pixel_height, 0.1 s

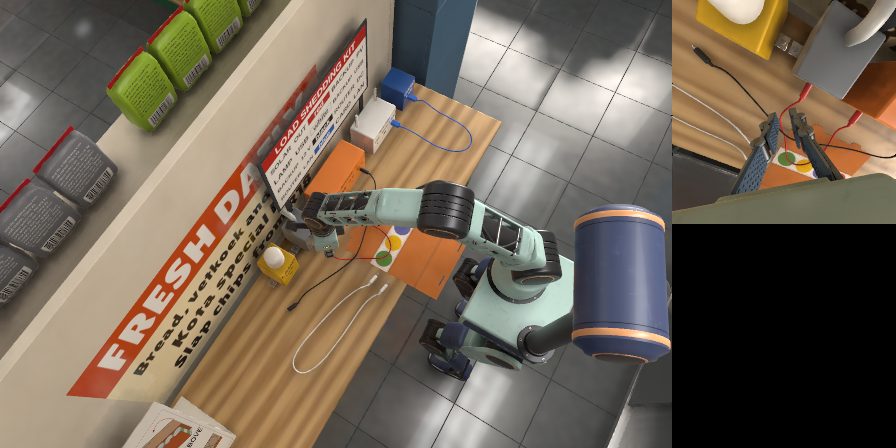R -115 1357 454, 0 100 0, -18 0 98, 21. Base. Camera 1451, -6 93 36, 100 7 0

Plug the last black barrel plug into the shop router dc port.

R318263089499484500499 B500500500
